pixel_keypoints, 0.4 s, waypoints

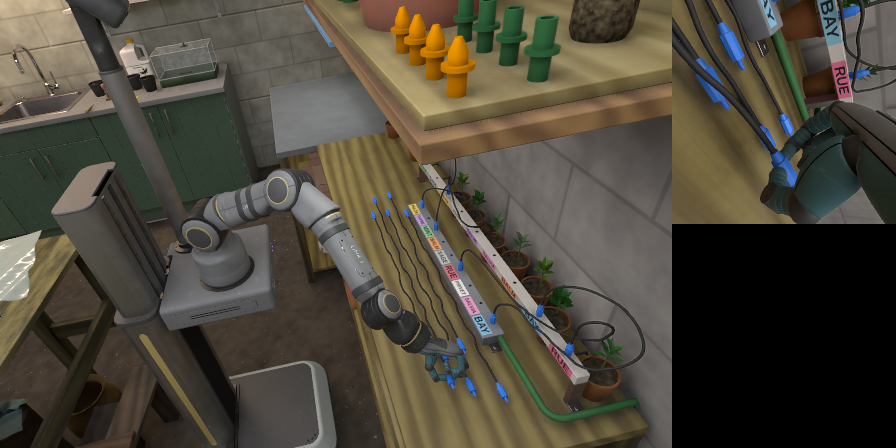R 233 319 829, 23 96 19, 97 -22 -7, 1, tips 14 28 90, 15 49 92, 5 36 56. Base. Camera 814, -13 -79 -60

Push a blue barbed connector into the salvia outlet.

R606631475614697512621696508t502509496i502491495m500500497 B500500500
